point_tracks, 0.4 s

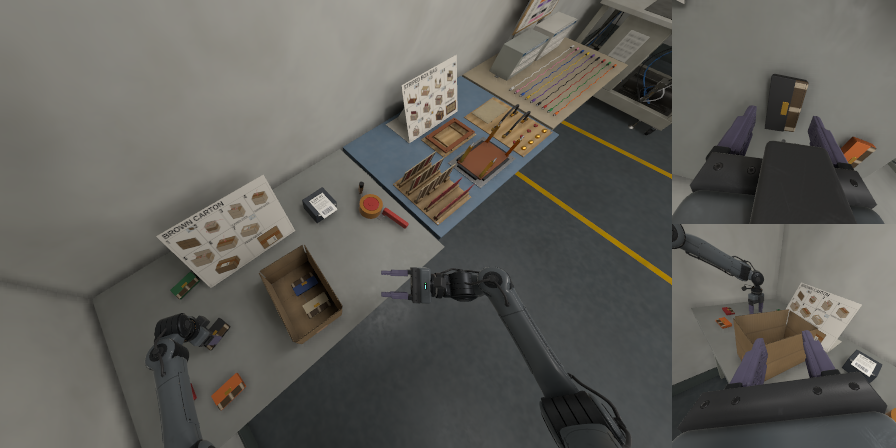R 143 173 708, -98 1 18, 2 -99 12, 50. L -458 389 872, 1 45 89, 83 49 -26, 76. Base. Head 0 63. Camera 1019, 0 -45 -89
0: (427.7, 284.1, 0.686)
1: (384.4, 294.9, 0.704)
2: (384.2, 270.2, 0.712)
10: (189.2, 329.5, 0.765)
11: (216.8, 339.9, 0.860)
12: (198.1, 323.6, 0.884)
base: (0.000, 0.000, 0.000)
head: (-0.001, 1.101)

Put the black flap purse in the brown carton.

0: (427.6, 284.1, 0.686)
1: (384.3, 295.0, 0.704)
2: (384.1, 270.3, 0.712)
10: (195.1, 331.4, 0.796)
11: (220.8, 341.2, 0.891)
12: (202.6, 325.4, 0.914)
